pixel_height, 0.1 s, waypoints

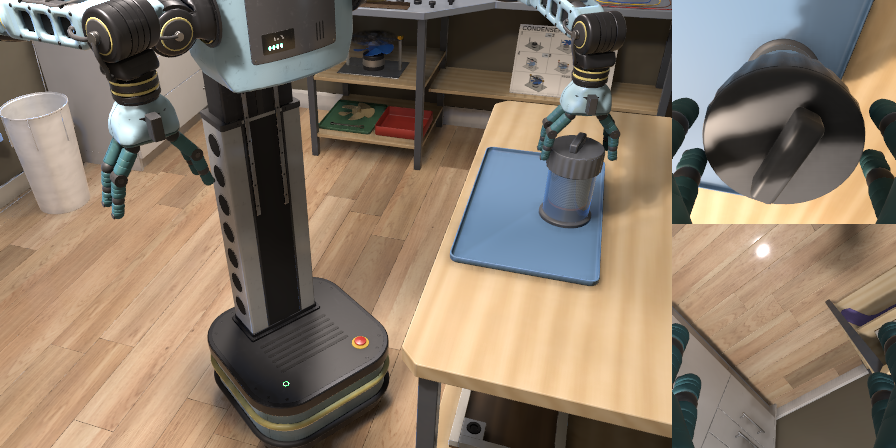R -264 461 767, 0 100 0, 81 0 58, 112, tips 19 -66 131, 19 66 131, -19 66 131, -19 -66 131. L 425 602 1084, 0 100 0, 100 0 -9, 104, tips 19 60 131, 19 -60 131, -19 -61 131, -19 61 131. Base. Camera 752, -2 57 82, 100 4 0

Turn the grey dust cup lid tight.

R157186291 L576148150500482501492t500493500i500507500m500506500r500494500 B500500500
